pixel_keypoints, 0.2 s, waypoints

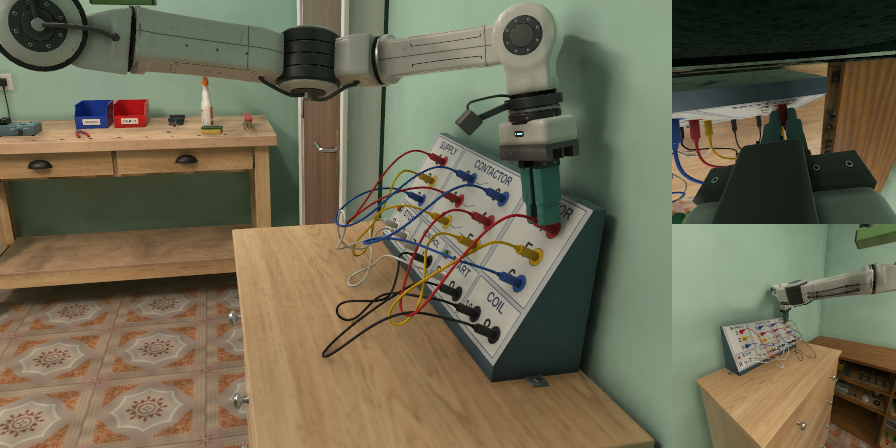R 269 -13 752, 14 98 17, 31 11 -94, 12. Base. Camera 451, 1 -94 -33

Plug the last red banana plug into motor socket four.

R696346499695482507717487491 B500500500
